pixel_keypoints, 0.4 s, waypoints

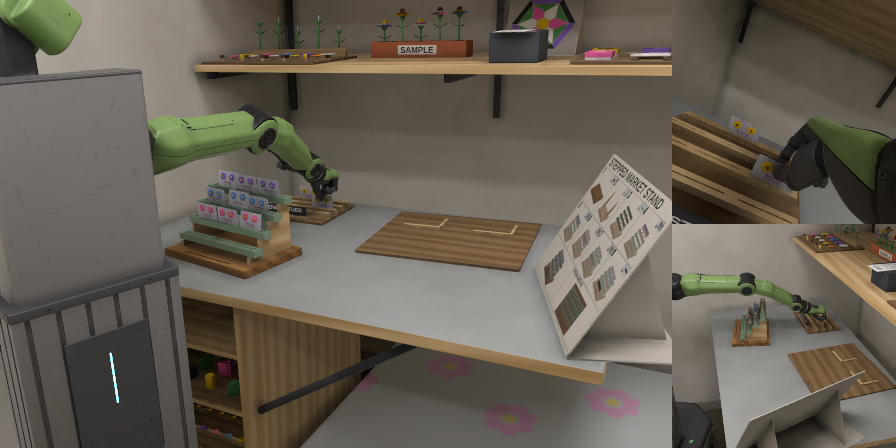R -38 -77 1941, 3 76 64, 49 -57 66, 0, tips 21 46 122, 21 59 126, 6 34 78, -10 33 67. Base. Camera 559, -3 -95 -30

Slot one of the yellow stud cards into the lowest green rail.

R485410500484463500488457500t501508496i499492498r500500500 B500500501
